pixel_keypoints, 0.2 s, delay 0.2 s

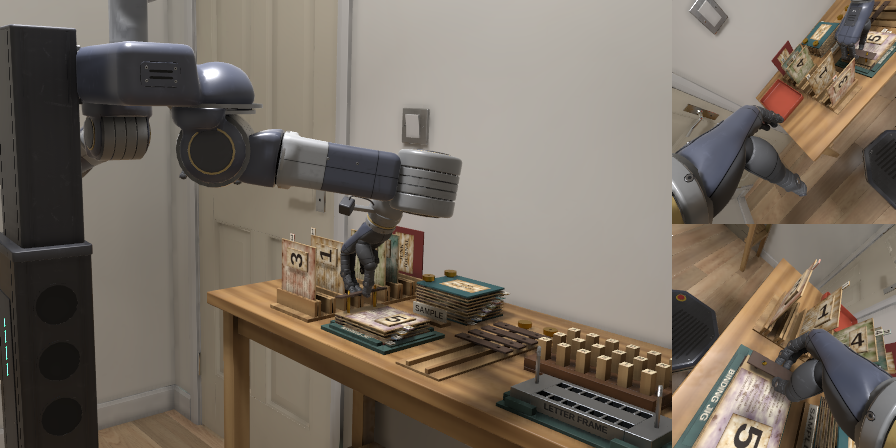R 48 128 1436, 7 100 6, -59 -1 81, 17, tips 16 30 124, 24 62 126, 6 63 126, -10 40 60, -22 42 51. L -270 -103 1593, -11 99 10, -92 -7 -39, 96, tips 15 12 123, 21 -106 124, 4 -106 125, -13 -107 122, -28 -104 102. Base. Camera 443, 2 -98 -18

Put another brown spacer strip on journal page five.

R524519496528610506521608497t501513497i499492498m500495498r500501500l500500500 L381345500 B500500500
